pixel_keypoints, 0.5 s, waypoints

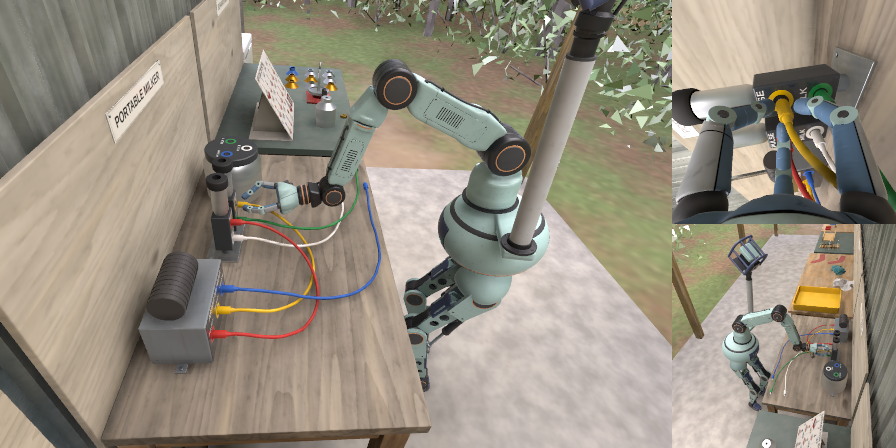R -259 -59 1113, -98 16 -9, 16 98 8, 26, tips 0 -21 146, 19 11 146, -18 10 146. Base. Camera 1607, 8 -78 -63

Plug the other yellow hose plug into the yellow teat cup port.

R452462501410456500413483500t500498501i501501501m499501501
